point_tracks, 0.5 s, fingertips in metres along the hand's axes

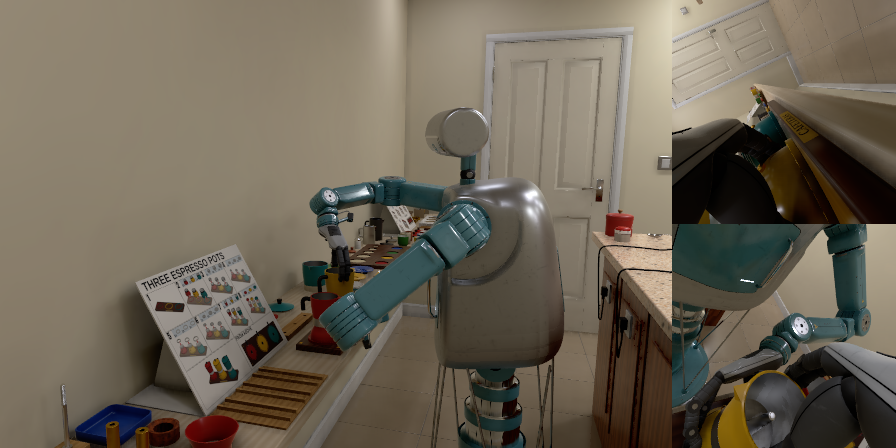R 8 140 1567, 0 99 15, 28 14 -95, 75, tips 15 3 125, 24 94 126, 7 93 125. L 13 265 1576, -76 24 60, -59 13 -80, 76, tips 13 -3 125, 23 -97 127, 6 -92 126. Base. Camera 551, 0 -99 -16
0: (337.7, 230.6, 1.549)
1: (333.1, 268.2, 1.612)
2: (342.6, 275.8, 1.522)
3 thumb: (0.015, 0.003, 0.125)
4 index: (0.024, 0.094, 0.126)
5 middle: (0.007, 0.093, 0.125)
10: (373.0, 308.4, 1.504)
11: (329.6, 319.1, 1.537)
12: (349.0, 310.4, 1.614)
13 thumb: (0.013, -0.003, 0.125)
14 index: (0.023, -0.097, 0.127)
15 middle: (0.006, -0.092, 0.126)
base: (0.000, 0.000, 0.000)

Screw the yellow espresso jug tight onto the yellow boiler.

0: (337.7, 225.7, 1.546)
1: (333.7, 264.1, 1.602)
2: (341.8, 270.3, 1.526)
3 thumb: (0.017, 0.041, 0.121)
4 index: (0.022, 0.073, 0.126)
5 middle: (0.006, 0.074, 0.123)
10: (372.8, 308.7, 1.505)
11: (331.0, 318.6, 1.545)
12: (347.4, 311.4, 1.610)
13 thumb: (0.016, -0.044, 0.118)
14 index: (0.022, -0.082, 0.129)
15 middle: (0.006, -0.070, 0.122)
